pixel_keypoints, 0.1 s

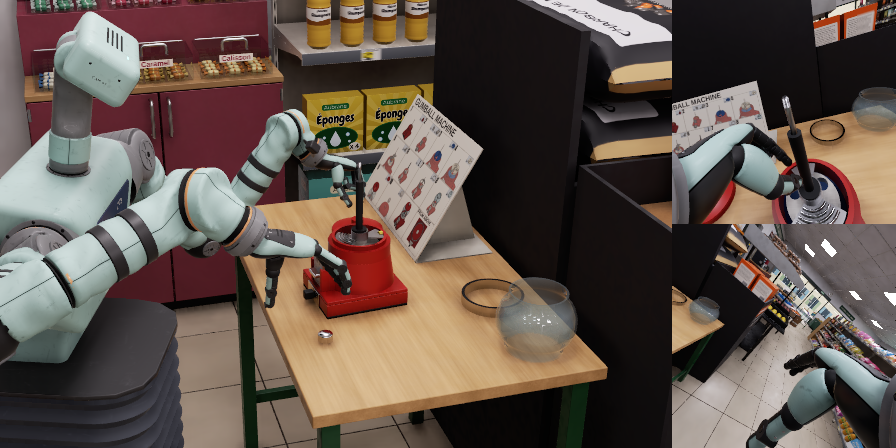R -39 90 1296, 20 84 51, 97 -23 -1, 81, tips 13 -10 103, 18 89 104, 3 90 105. L 38 -50 2063, 29 96 1, -82 26 -51, 8, tips 13 -25 105, 13 -53 105, 6 -38 52. Base. Camera 1037, 0 -91 -42

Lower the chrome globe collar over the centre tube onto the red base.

R449486500t500500500i500500500m500500500 L496349496505435496521428499t500510500i500491500m500501505 B500500500
